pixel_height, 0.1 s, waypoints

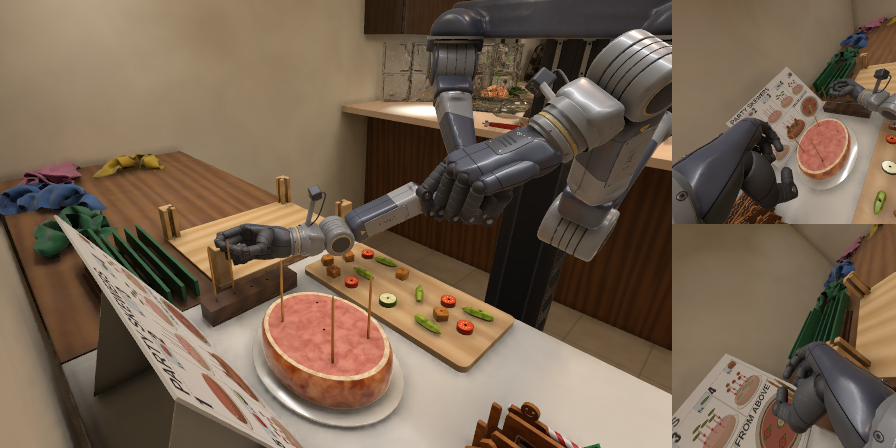R -204 351 623, -54 -4 -84, -84 0 54, 5, tips 18 33 106, 18 62 108, 6 43 74, -10 40 66, -22 39 60. L 147 206 437, -20 97 15, 97 18 14, 14, tips 17 -27 106, 17 -68 108, 6 -44 75, -10 -40 66, -21 -39 60. Base. Camera 489, 0 43 90, 100 -1 0

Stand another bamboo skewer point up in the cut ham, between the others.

R223250138500500500495t500504500i501494500m500500500r500500500l500500500 L451223284500500500499t500500500i499500500m500500500r500500500l500500500 B500500500
